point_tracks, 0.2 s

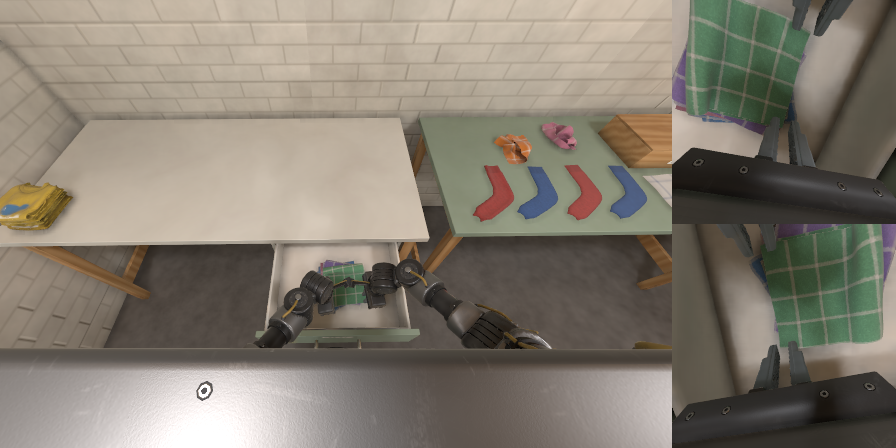R 107 260 889, -15 51 85, -14 -86 49, 14. L -19 274 878, 17 47 87, 14 86 -50, 14. Base. Head 0 57. Camera 1593, 0 -54 -84
0: (374.6, 286.4, 0.787)
1: (366.1, 301.1, 0.880)
2: (364.2, 291.4, 0.897)
10: (322.4, 293.2, 0.775)
11: (330.3, 306.0, 0.870)
12: (329.0, 296.1, 0.887)
base: (0.000, 0.000, 0.000)
head: (0.002, 0.999)

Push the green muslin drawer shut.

0: (375.5, 284.9, 0.770)
1: (366.7, 299.8, 0.864)
2: (364.7, 290.0, 0.881)
10: (322.3, 292.3, 0.758)
11: (330.2, 305.0, 0.854)
12: (328.9, 294.9, 0.871)
